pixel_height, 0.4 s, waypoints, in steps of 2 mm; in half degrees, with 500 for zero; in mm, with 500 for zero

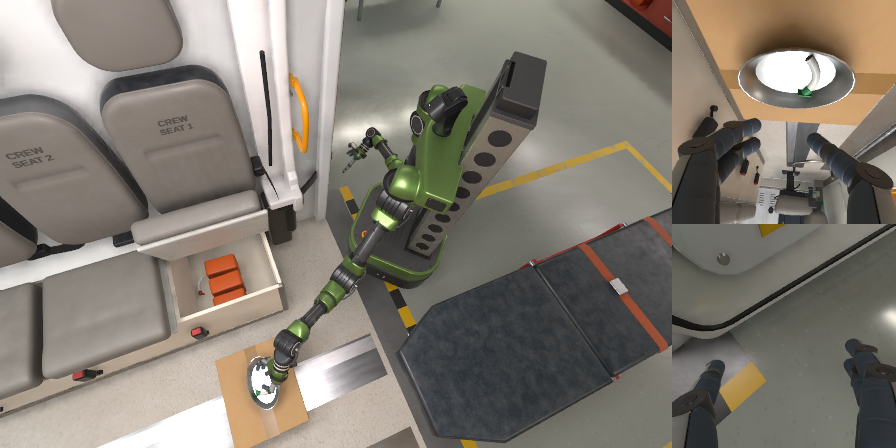R 187 1620 1312, -52 85 6, 24 8 97, 126, tips 0 -75 146, 12 74 147, -12 74 147. L -176 1415 92, -52 84 -12, 28 4 -96, 50, tips 0 34 145, 12 -33 147, -12 -33 147. Camera 1774, 6 88 47, 100 -7 0

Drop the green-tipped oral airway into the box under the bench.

R346161077499500500500 L267386157500496497500t500500500i500500500m500500500
